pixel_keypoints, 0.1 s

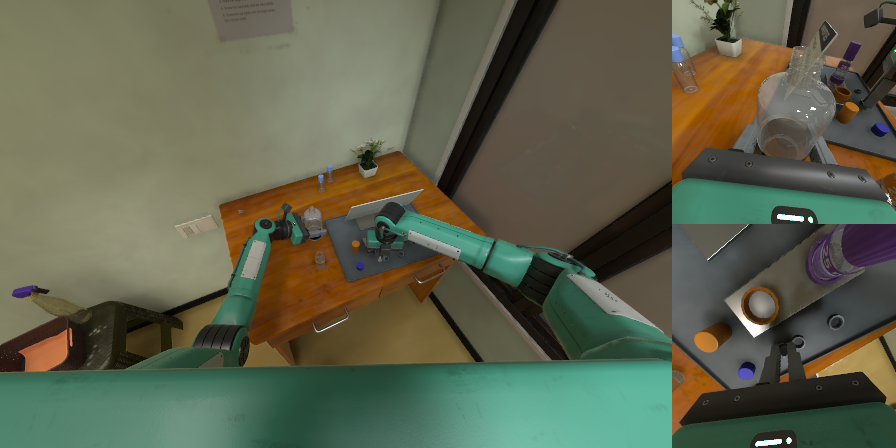R 154 112 858, 0 62 79, 100 4 -4, 11. L -64 5 923, 83 -11 55, 45 71 -54, 61. Base. Head -1 52. Camera 775, 0 -62 -79

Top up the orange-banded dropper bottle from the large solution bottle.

R548517500539546500545547500 L452506500486510504478491497 B500500500
